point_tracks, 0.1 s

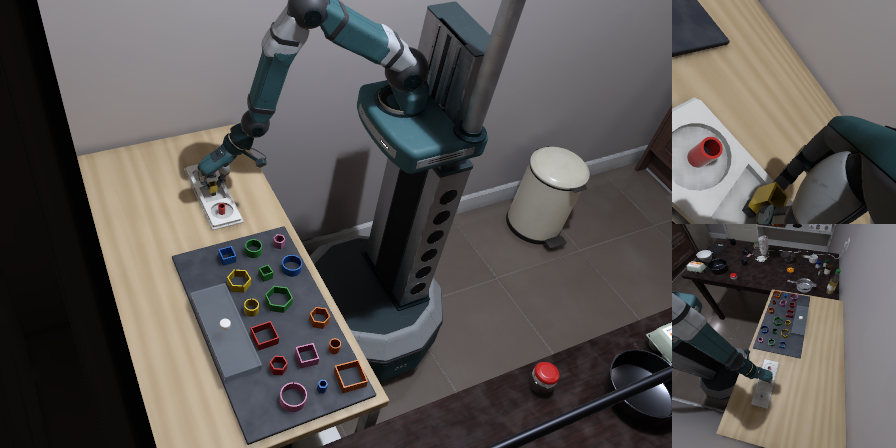R -346 -110 2003, -19 56 81, -90 24 -37, 8, tips 15 29 124, 16 60 126, 7 44 69. Base. Camera 2287, 12 -67 -73
0: (213.2, 156.3, 1.906)
1: (216.0, 182.4, 2.008)
2: (206.2, 184.6, 1.997)
3: (0.015, 0.029, 0.124)
4: (0.016, 0.060, 0.126)
5: (0.007, 0.044, 0.069)
base: (0.000, 0.000, 0.000)

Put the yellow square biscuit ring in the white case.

0: (213.7, 157.5, 1.911)
1: (214.8, 183.5, 2.012)
2: (208.0, 185.1, 2.004)
3: (0.015, 0.032, 0.123)
4: (0.017, 0.057, 0.125)
5: (0.007, 0.043, 0.069)
